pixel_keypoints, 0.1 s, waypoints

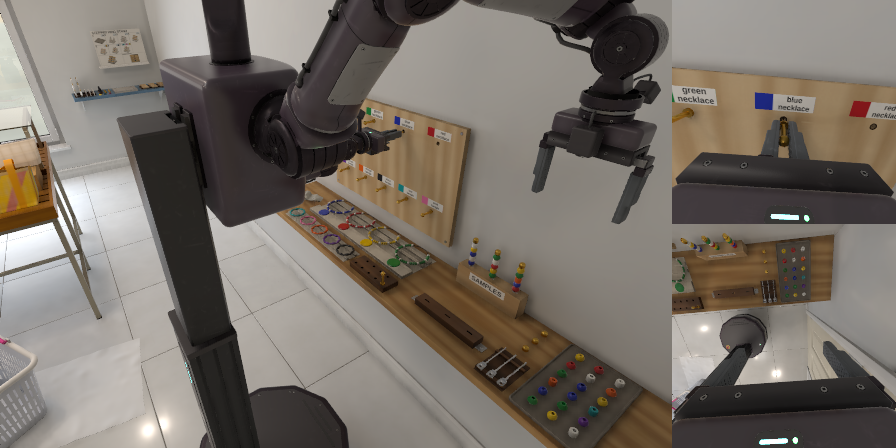R 360 -39 579, 2 86 51, 57 42 -71, 110. L 193 -291 1249, 82 -30 48, 57 42 -71, 11. Base. Camera 793, -2 -86 -51

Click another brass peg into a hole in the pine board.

R765340500698438500785486499 L530374502562365505557362499 B500500500
